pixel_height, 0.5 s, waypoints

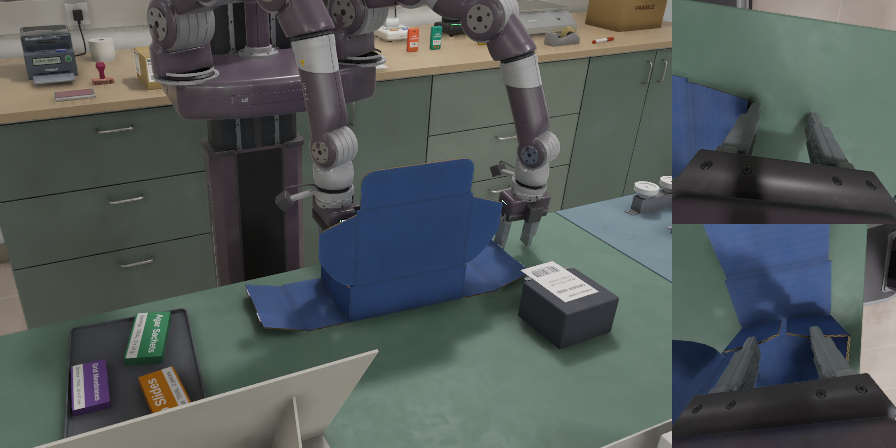R 0 605 1004, 1 100 -1, -36 2 93, 63. L 386 667 1199, -6 99 13, 94 1 35, 57. Base. Camera 689, 0 46 89, 100 -1 0

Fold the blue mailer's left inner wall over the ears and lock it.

R333264076501500500501 L494220080501501500501 B500500500
